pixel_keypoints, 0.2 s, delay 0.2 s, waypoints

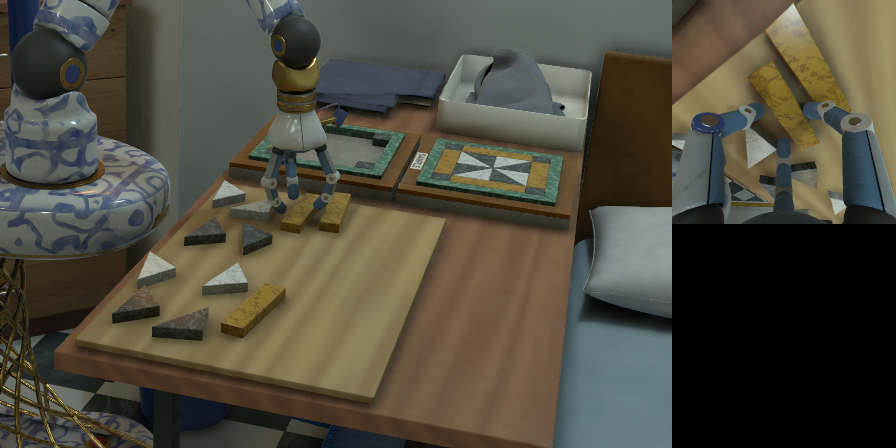R -60 -39 1760, 0 92 39, 23 38 -90, 51, tips 0 -34 147, 29 17 147, -29 16 146. Base. Camera 723, 7 -91 -40

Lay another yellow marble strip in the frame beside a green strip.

R457357502453453504463479501t500500500i500500500m500500500 B500500500
